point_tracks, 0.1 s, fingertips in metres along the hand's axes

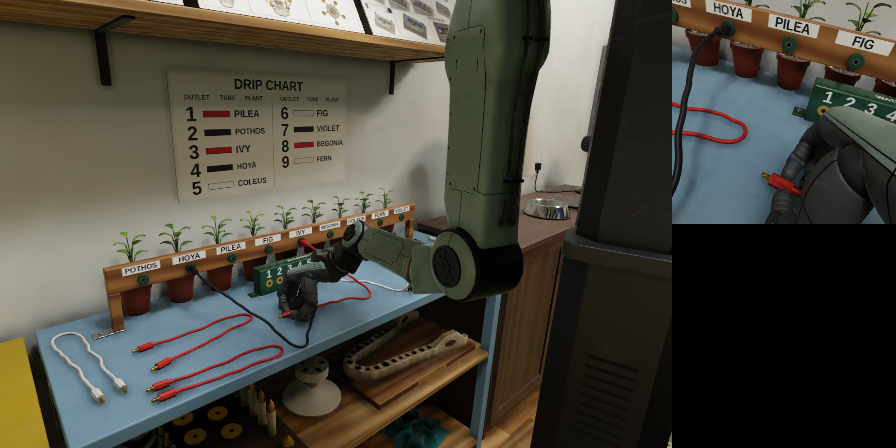R -109 219 983, -34 94 2, -61 -23 76, 3, tips 23 39 128, 24 71 131, 8 52 90, -14 48 80. Base. Camera 1263, 1 -96 -28
0: (305.6, 268.3, 0.981)
1: (291.1, 318.6, 0.974)
2: (285.8, 314.6, 0.991)
3 thumb: (0.023, 0.039, 0.128)
4 index: (0.024, 0.071, 0.131)
5 middle: (0.008, 0.052, 0.090)
6 ring: (-0.014, 0.048, 0.080)
base: (0.000, 0.000, 0.000)

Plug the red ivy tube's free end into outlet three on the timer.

0: (305.6, 269.0, 0.981)
1: (291.0, 319.1, 0.975)
2: (285.9, 315.3, 0.992)
3 thumb: (0.022, 0.040, 0.128)
4 index: (0.025, 0.067, 0.129)
